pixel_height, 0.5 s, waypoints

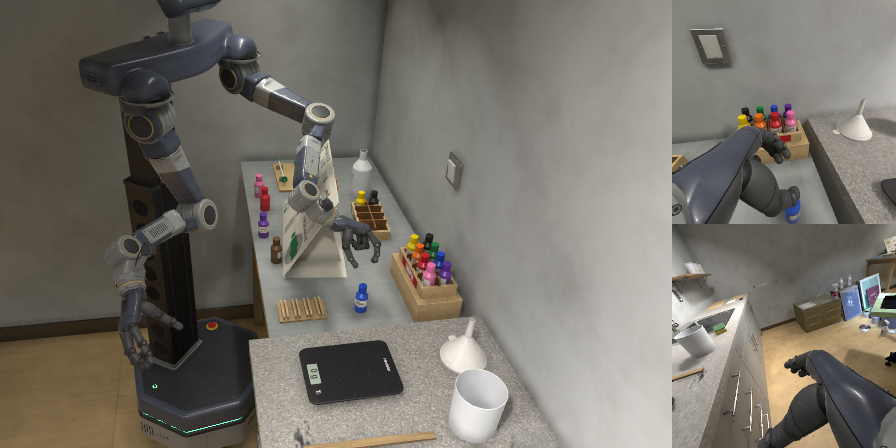R -328 927 927, 72 64 -25, -33 0 -94, 96, tips 15 -12 123, 21 106 124, 4 106 125, -13 107 122, -28 104 102. L 131 902 1238, 30 81 -50, -92 11 -37, 40, tips 15 -19 124, 24 -74 125, 7 -74 126, -10 -40 66, -21 -39 59. Base. Camera 1067, 3 54 84, 100 -6 0

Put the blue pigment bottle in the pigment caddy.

R163342140t500500500 L357266134492475510499t500500500r500500500l500500500 B500500500
